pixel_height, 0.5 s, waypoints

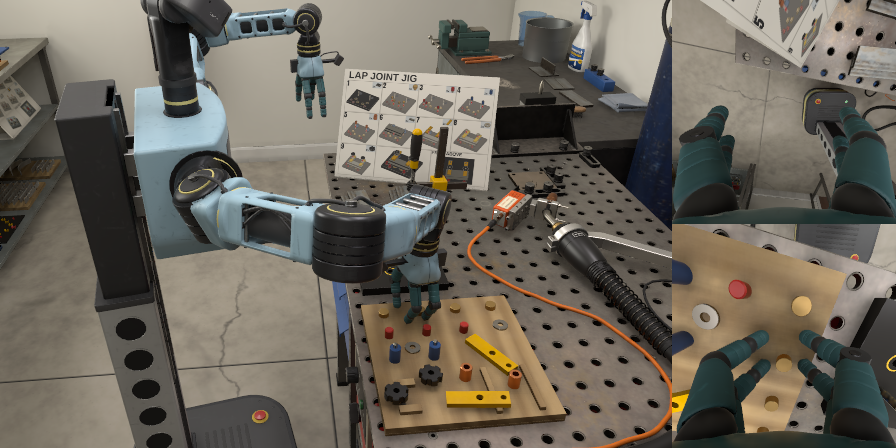R 136 741 887, -8 100 -3, -35 0 94, 31, tips 19 -23 131, 19 24 131, -19 24 131, -19 -24 131. L -74 570 1525, 0 100 0, 27 0 -96, 112, tips 19 66 131, 19 -66 131, -19 -66 131, -19 66 131. Base. Camera 777, -1 53 85, 100 1 0

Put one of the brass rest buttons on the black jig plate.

R411307034500500499487t500507500i500495500m500495500r500506500 L310103207500500500500 B500500500
